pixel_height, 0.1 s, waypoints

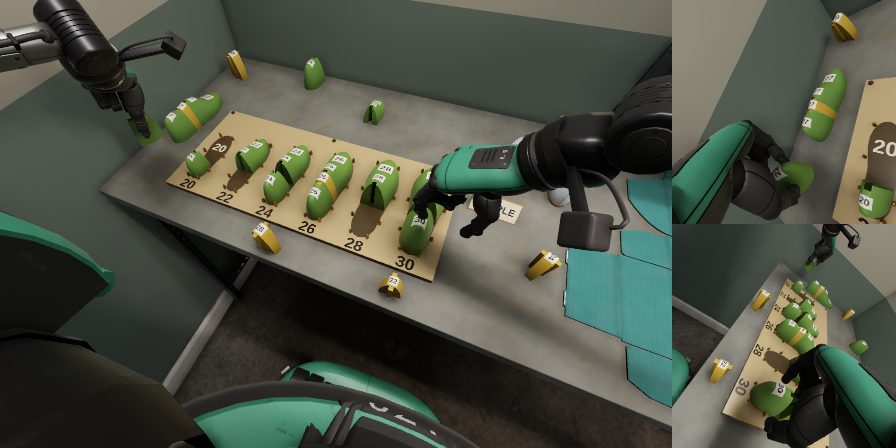R 136 358 223, 0 100 0, -86 0 50, 29, tips 15 16 124, 15 78 125, 6 44 74, -10 40 66, -21 39 60. L -378 361 455, -17 98 -8, 47 1 -88, 13, tips 15 -26 124, 16 -65 125, 7 -45 63, -10 -42 56, -22 -42 51. Base. Head 20 51. Camera 466, -4 85 53, 100 4 0

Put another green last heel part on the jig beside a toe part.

R444220108500498501499t500500500i500499500m500500500r500500500l501500500 L144123107500512499487t502478493i503521492m500500500r501500500l500500500 B500500500 E500499
